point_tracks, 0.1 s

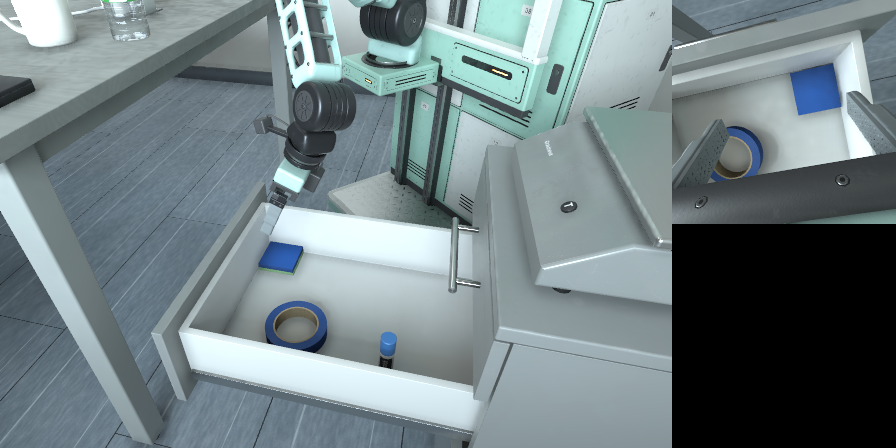R -105 -31 810, -39 66 64, 23 -60 77, 110. Camera 656, 0 -79 -61
0: (300.2, 156.6, 0.734)
1: (265.4, 227.5, 0.761)
2: (288.9, 187.4, 0.860)

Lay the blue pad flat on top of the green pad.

done
